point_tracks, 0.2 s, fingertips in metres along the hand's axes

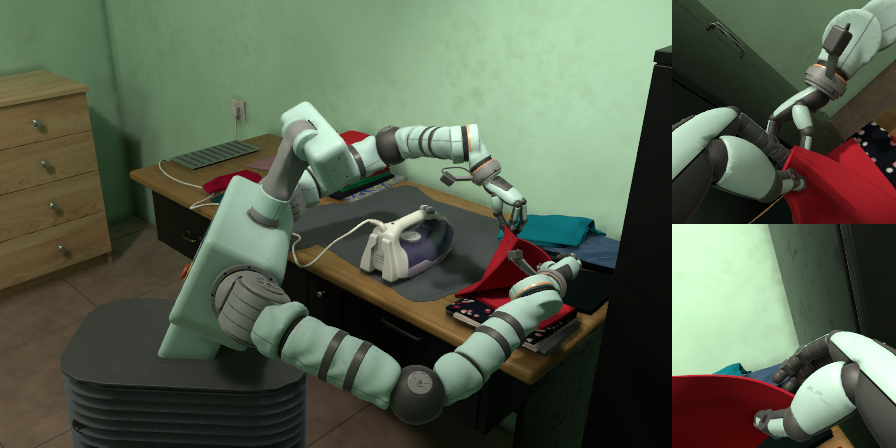R 434 79 1361, -3 -6 100, 95 -31 0, 28, tips 13 19 105, 18 60 105, 4 60 105. L 351 17 1363, 14 94 32, -74 -11 66, 0, tips 12 -32 105, 18 -41 105, 3 -41 107. Camera 788, -1 -91 -42
0: (573.0, 270.0, 1.241)
1: (539.2, 265.9, 1.361)
2: (561.9, 258.4, 1.361)
3 thumb: (0.013, 0.019, 0.105)
4 index: (0.018, 0.060, 0.105)
5 middle: (0.004, 0.060, 0.105)
10: (505.8, 174.1, 1.325)
11: (504.7, 230.6, 1.370)
12: (513.8, 231.9, 1.356)
13 thumb: (0.012, -0.032, 0.105)
14 index: (0.018, -0.041, 0.105)
15 middle: (0.003, -0.041, 0.107)

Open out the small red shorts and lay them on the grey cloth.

0: (572.7, 269.8, 1.243)
1: (538.9, 265.8, 1.362)
2: (561.7, 258.3, 1.362)
4 index: (0.018, 0.059, 0.106)
10: (505.9, 174.2, 1.325)
11: (504.8, 230.7, 1.369)
12: (513.8, 231.9, 1.356)
13 thumb: (0.020, -0.074, 0.075)
14 index: (0.014, -0.013, 0.087)
15 middle: (0.006, -0.023, 0.095)
